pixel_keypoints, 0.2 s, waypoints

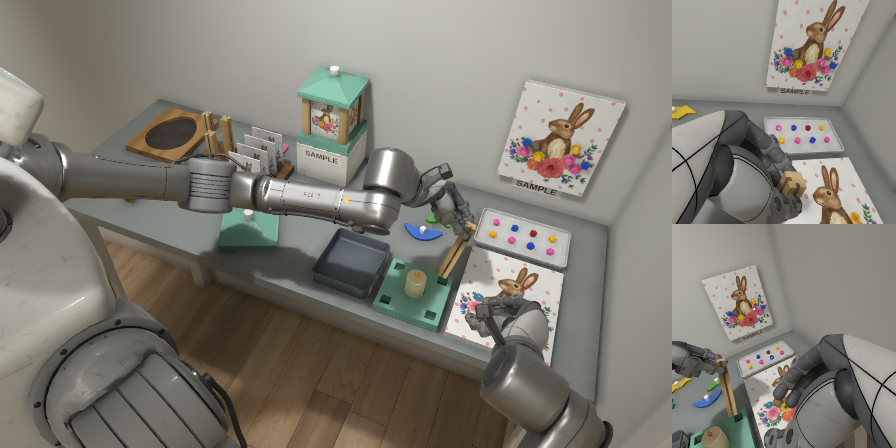R 238 142 836, -34 0 94, 90 -29 33, 30, tips 15 27 134, 25 74 135, 6 74 135, -11 74 131. L 253 12 1026, 57 78 26, -31 50 -81, 15, tips 16 -36 135, 26 -67 135, 7 -67 135, -11 -46 60. Base. Camera 892, 3 -71 -71

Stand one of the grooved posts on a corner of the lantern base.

R700651500634638500659622500t500500500i500500500m500500500r500500500 L595442508627517513628510502t500483494i499509497m500508497r500501501 B500499499
